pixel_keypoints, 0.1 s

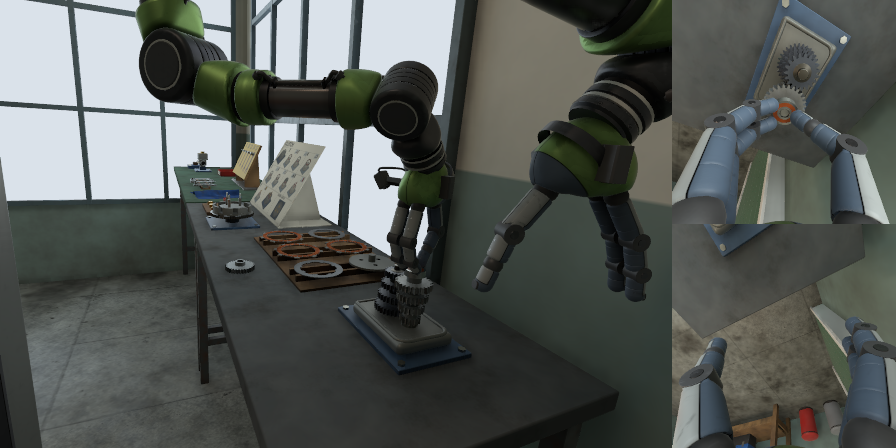R 219 55 378, -6 97 24, 100 5 8, 126, tips 0 -75 146, 12 74 147, -12 74 147. L 121 55 578, -7 97 24, 71 -12 69, 13, tips 0 16 143, 12 -14 146, -12 -15 146. Base. Camera 319, 6 -97 -24

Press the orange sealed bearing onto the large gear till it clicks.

R744400500 L588433498591544522564558474t500526502i500473500m500473500 B500500500
